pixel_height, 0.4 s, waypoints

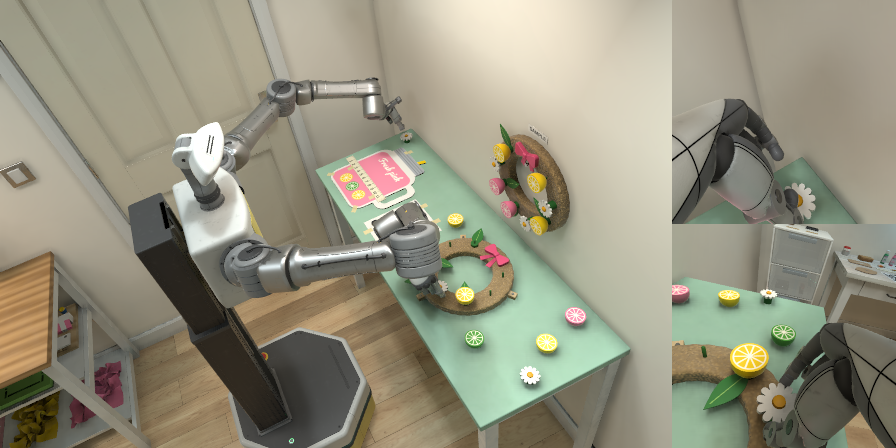R 35 1232 922, 38 92 8, 20 1 -98, 27, tips 14 20 134, 17 78 135, 7 48 67, -11 47 60. L 3 1211 1726, 46 88 7, 15 0 -99, 21, tips 15 -24 122, 17 -77 123, 7 -47 80, -11 -43 71. Base. Camera 1301, -15 70 70, 98 21 0

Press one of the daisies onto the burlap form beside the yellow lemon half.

R438288057500499500485t501518496i502483496m500500500r500499500 L401122090500500500499t500499500i500500500m500500500r500500500 B500500500
